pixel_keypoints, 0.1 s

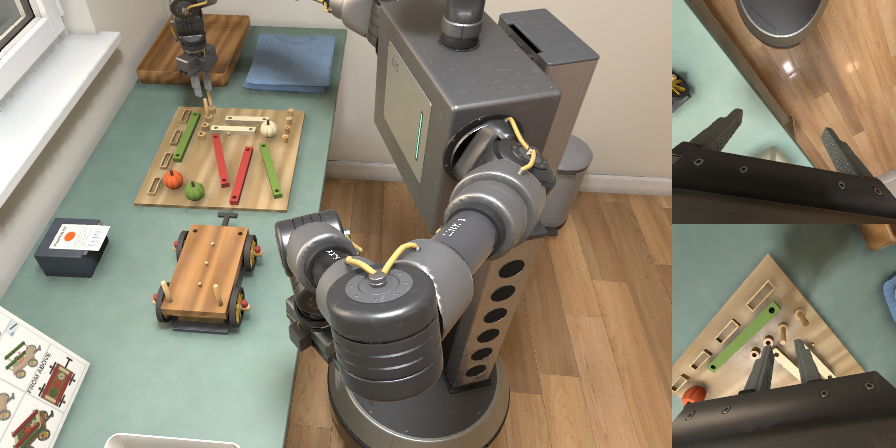R -385 -390 1602, 0 69 72, 56 -60 57, 30. L -28 222 928, 0 69 72, 62 57 -55, 110. Base. Camera 1761, 0 -69 -72

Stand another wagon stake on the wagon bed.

R361249507 L481634500 B500500500
